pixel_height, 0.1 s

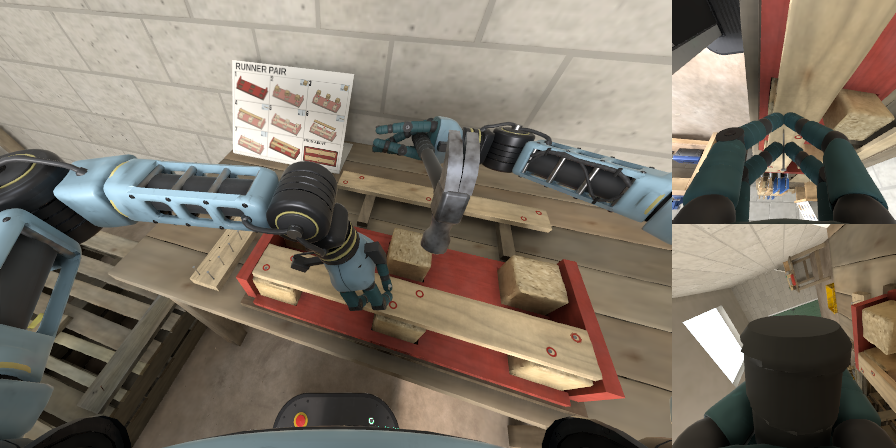R 98 256 435, -98 -2 20, -9 95 -32, 0, tips 19 23 127, 19 33 141, -19 13 140, -19 -10 140. L 66 385 171, 46 89 -7, 14 0 99, 0, tips 19 6 131, 19 -7 131, -19 -8 131, -19 8 131. Base. Head 0 50. Camera 512, 0 77 63, 100 0 0

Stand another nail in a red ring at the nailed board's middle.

R385134256495500499500t500531465i500441481m500489498r500500500 L382295117500500499500t500499500i500502500m500502499r500498500 B500500500 E500500
